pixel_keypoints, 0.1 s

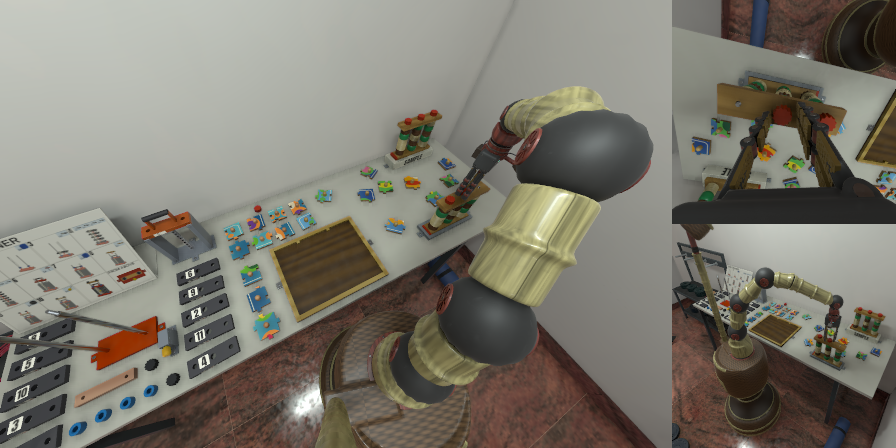R 475 -126 812, -1 55 84, -74 56 -37, 42. Base. Head -9 56. Camera 824, 0 -56 -83

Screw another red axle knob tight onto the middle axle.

R647409500629438506628456494
